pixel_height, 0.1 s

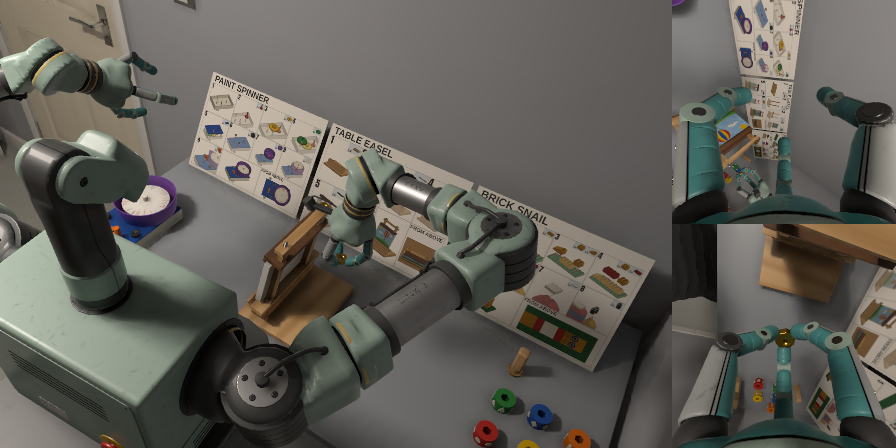R 65 833 757, -13 99 8, 75 4 66, 17, tips 0 -15 146, 15 8 147, -15 9 146. L -334 627 1000, 50 58 65, -19 -66 73, 82, tips 0 49 147, 42 -24 147, -42 -24 147. Camera 1129, 5 70 71, 100 -7 0

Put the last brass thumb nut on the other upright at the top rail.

R311236328506472501485t500512494i482491490m518493491 L153093502500500500499t500501500i500500500m500500500
